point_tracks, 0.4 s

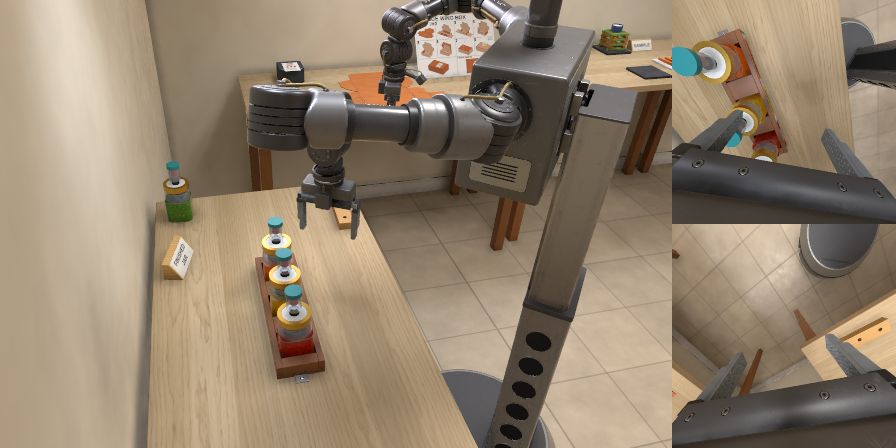R 174 -339 1801, -2 82 57, -14 56 -82, 110. L -18 9 1291, -2 83 56, 95 18 -24, 110. Base. Camera 1832, 1 -82 -57
0: (393.0, 78.5, 1.733)
1: (391.4, 107.1, 1.854)
2: (388.8, 124.0, 1.748)
10: (327.7, 181.0, 1.223)
11: (354.9, 232.5, 1.275)
12: (300.3, 221.7, 1.307)
base: (0.000, 0.000, 0.000)

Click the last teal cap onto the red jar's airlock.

0: (393.0, 78.6, 1.733)
1: (391.4, 107.2, 1.855)
2: (388.8, 124.0, 1.749)
10: (344.7, 161.4, 1.297)
11: (369.9, 210.7, 1.349)
12: (317.9, 201.1, 1.381)
